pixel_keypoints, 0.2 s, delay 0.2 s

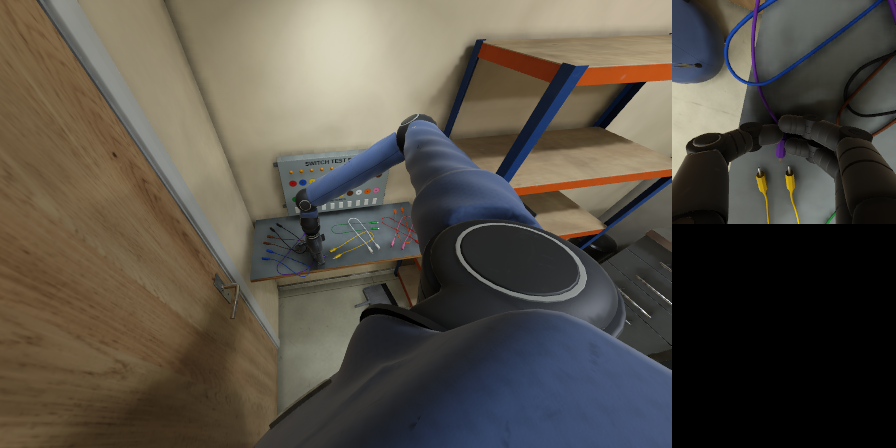R -88 167 1085, 6 67 74, -42 -65 63, 0, tips 0 -13 160, 15 3 158, -15 12 160. Base. Head -44 46. Camera 911, 0 -69 -73

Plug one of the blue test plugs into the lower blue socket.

R478527500483555492479545507t500487499i500523503m500512500 B500500500
